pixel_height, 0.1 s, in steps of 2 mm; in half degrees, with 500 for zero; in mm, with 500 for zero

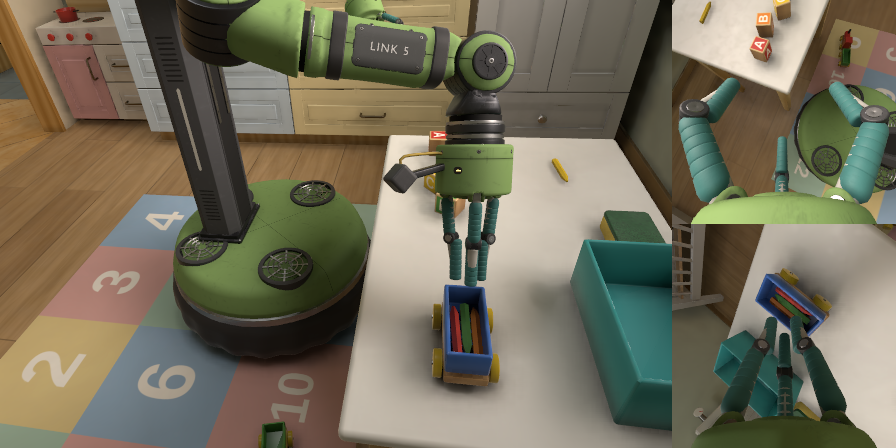R 130 384 396, -5 88 -48, -80 25 54, 19. L 75 343 1041, 22 64 -73, -82 -28 -50, 102. Camera 1016, -4 61 79, 100 6 0

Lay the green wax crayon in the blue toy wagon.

R467241331490488500540 L379057337
